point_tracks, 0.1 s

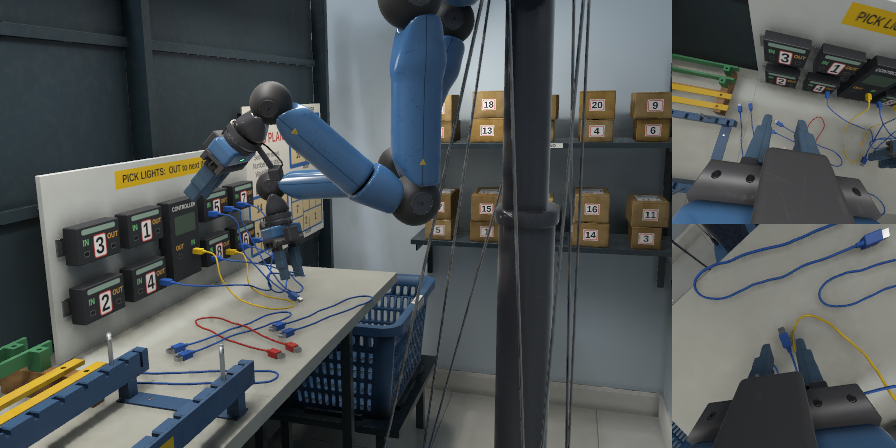R -111 123 1641, 23 97 -2, -72 15 -68, 34. L -257 -63 1235, -65 67 37, 33 -19 92, 34. Base. Camera 495, -3 -98 -19
0: (279.6, 225.4, 1.643)
1: (298.7, 269.9, 1.659)
2: (282.2, 274.3, 1.622)
10: (235.8, 144.1, 1.191)
11: (205.6, 187.8, 1.260)
12: (190.6, 191.7, 1.210)
base: (0.000, 0.000, 0.000)

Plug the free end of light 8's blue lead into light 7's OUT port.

0: (280.0, 229.4, 1.645)
1: (299.1, 273.9, 1.660)
2: (282.6, 278.4, 1.624)
10: (235.7, 144.2, 1.191)
11: (205.5, 187.8, 1.260)
12: (190.4, 191.8, 1.210)
